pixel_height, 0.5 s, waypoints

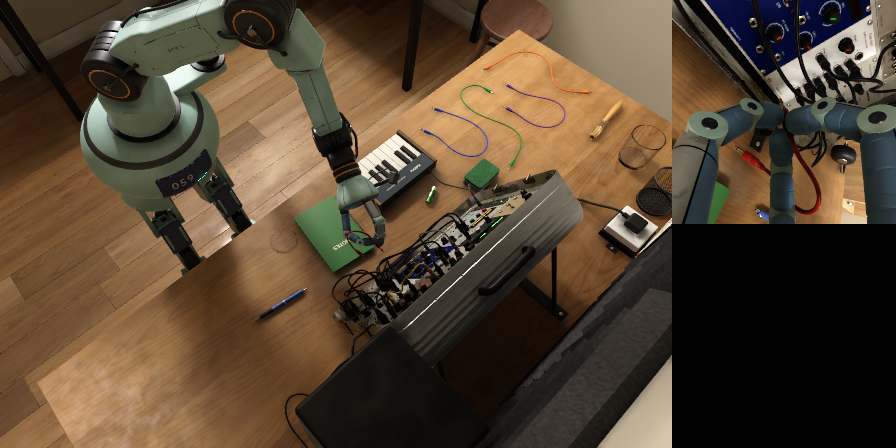R 61 978 515, 37 42 -83, -60 -57 -56, 4, tips 0 -9 143, 10 4 133, -10 3 133. Base. Camera 1099, -2 87 50, 100 3 0

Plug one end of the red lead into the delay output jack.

R385254109502500500496t500501498i494497496m506499496
